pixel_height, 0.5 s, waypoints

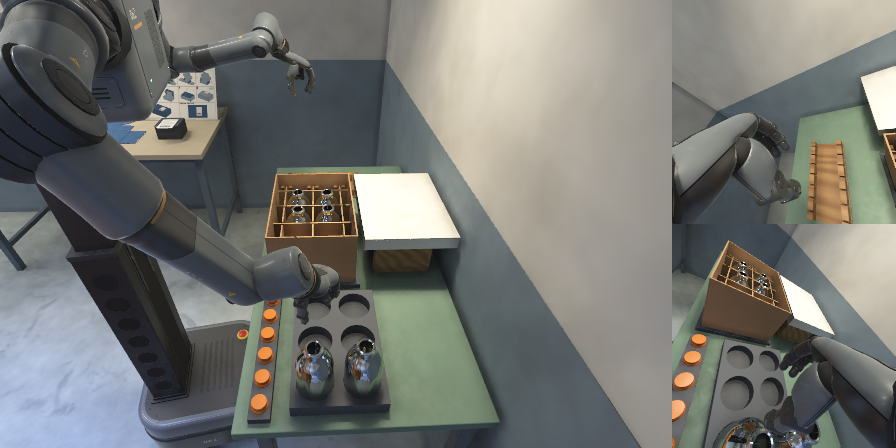R -37 588 486, 0 100 0, 50 0 87, 62, tips 17 7 123, 27 86 125, 6 86 125, -13 40 67. L -117 379 1253, 1 100 0, -79 1 -61, 44, tips 17 -16 124, 26 -77 124, 6 -77 125, -13 -40 66. Base. Camera 832, 1 61 79, 100 -1 0

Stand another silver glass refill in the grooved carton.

R318333229500492501501t501500500i500500500m500500500r500500500 L300089453500500500501t500500500i500500500m500499500r500500500 B500500500
